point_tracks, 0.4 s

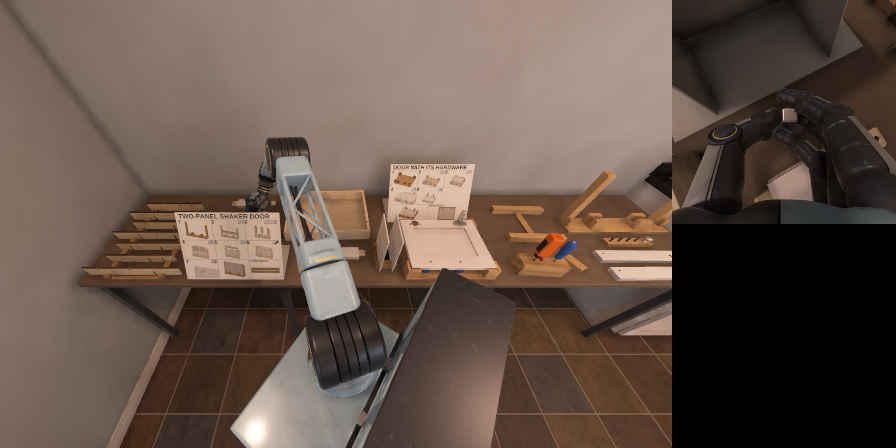R -407 13 1175, -34 92 20, -85 -39 36, 11, tips 0 -13 174, 30 0 175, 0 22 178, -30 -2 172. Base. Head -56 47. Camera 934, 0 -68 -73
0: (258.8, 202.8, 1.152)
1: (254.5, 226.9, 1.170)
2: (249.9, 224.4, 1.181)
3: (0.000, -0.013, 0.174)
4: (0.030, 0.000, 0.175)
5: (0.000, 0.022, 0.178)
6: (-0.030, -0.002, 0.172)
base: (0.000, 0.000, 0.000)
head: (-0.975, 0.820)

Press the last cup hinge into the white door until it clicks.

0: (258.2, 201.0, 1.143)
1: (253.0, 224.9, 1.163)
2: (250.0, 223.3, 1.171)
3: (0.000, 0.002, 0.166)
4: (0.030, -0.002, 0.174)
5: (0.000, 0.000, 0.170)
6: (-0.030, -0.001, 0.173)
head: (-0.972, 0.820)
